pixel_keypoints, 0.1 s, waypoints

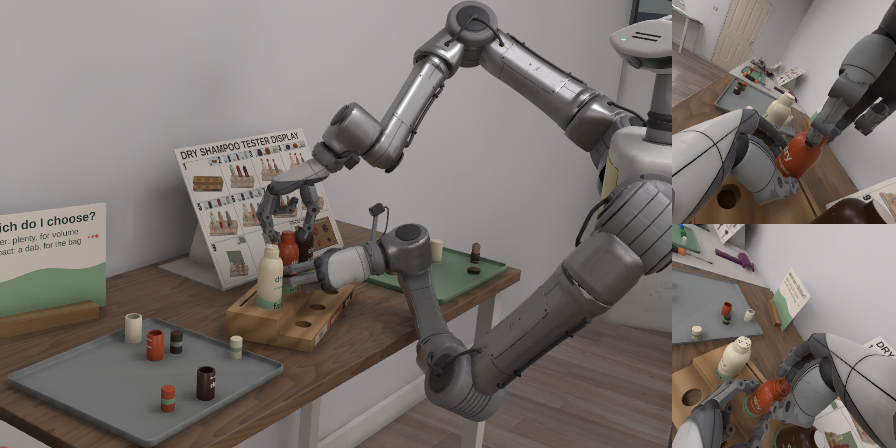R -89 18 1671, -7 96 28, -100 -6 -6, 36, tips 14 24 134, 25 76 136, 7 77 135, -11 44 71. L -87 91 1686, -86 19 48, 44 -22 87, 36, tips 14 -23 134, 26 -76 135, 7 -76 135, -11 -46 60. Base. Camera 1497, 7 -96 -28

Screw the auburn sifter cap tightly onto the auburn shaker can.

R455420500464514500439512500t500505501i500492500m500494501r500500500 L508555500458566496448575504t501470491i498517495m499516494r500500501 B500500500
